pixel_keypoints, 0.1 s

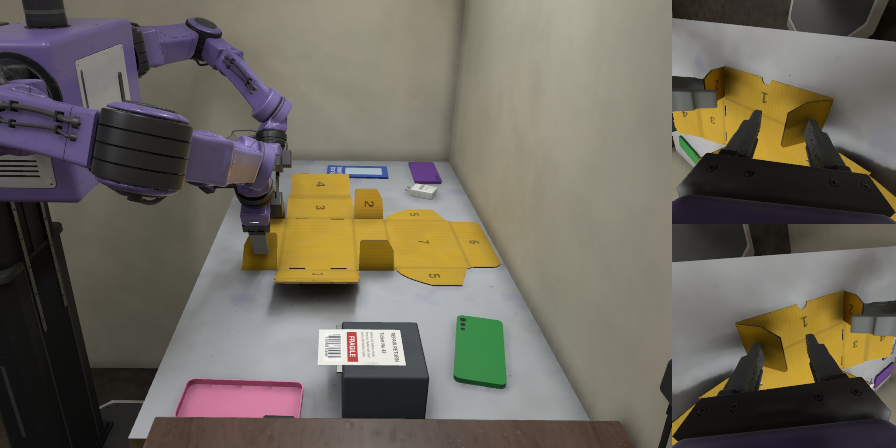R -144 19 1088, -1 57 82, 0 -82 57, 59. L -145 -49 1230, 0 100 -7, -1 7 100, 60. Base. Camera 548, 1 -90 -43

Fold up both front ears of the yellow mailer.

R422468529425546528428497526 L434406492435488489431483494 B500500500
